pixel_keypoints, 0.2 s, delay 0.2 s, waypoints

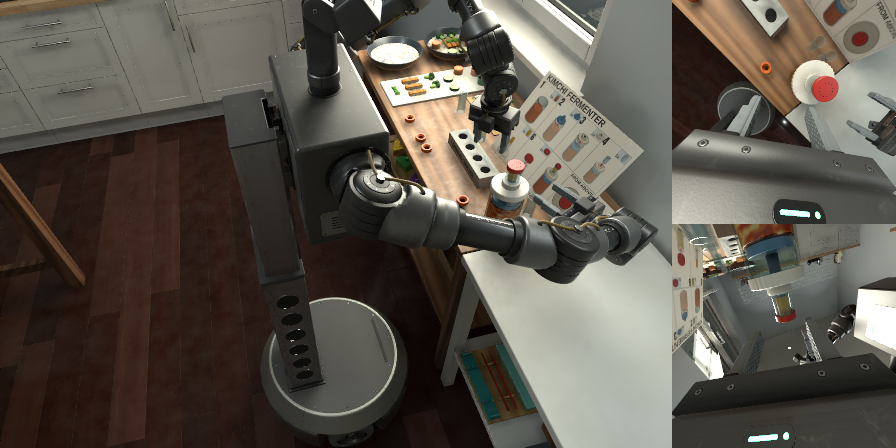R 538 -76 1220, -55 -60 58, -83 44 -34, 60. L 398 -210 1241, 17 56 81, 74 47 -48, 62. Base. Camera 1099, -5 -67 -74

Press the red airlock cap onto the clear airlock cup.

R750496500720444500699464500 L657325500665387500637368500 B500500500
